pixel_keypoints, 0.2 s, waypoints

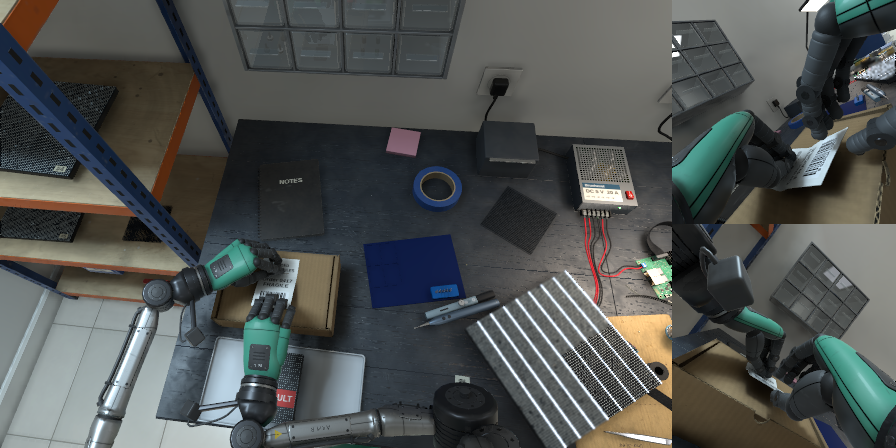R -125 162 771, 10 -33 94, 2 -94 -33, 15, tips 15 32 124, 21 63 125, 4 62 126, -12 59 121, -28 59 109. L -121 92 834, 63 13 77, -62 68 39, 0, tips 14 -45 123, 22 -51 126, 4 -50 126, -12 -48 122, -28 -49 109. Base. Camera 862, -5 -45 -89

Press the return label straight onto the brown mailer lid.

R420698454439649463439620459t500496500i500503500m500503500r500507501l500507500 L391562501436573503444561500t501498500i499506498m500504498r500501500l500500500
